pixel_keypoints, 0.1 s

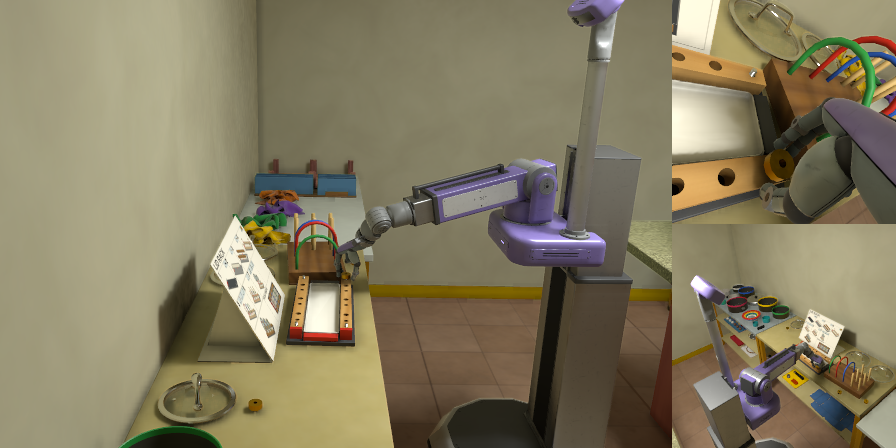R 34 162 2053, -1 96 29, -75 -20 63, 38, tips 15 21 122, 24 74 123, 7 74 123, -8 29 73, -17 31 64. Base. Camera 1659, 2 -96 -29

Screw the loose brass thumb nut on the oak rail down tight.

R510521501520575506500571495t500499500i500500500m500500500r500500502l499501503 B500500500
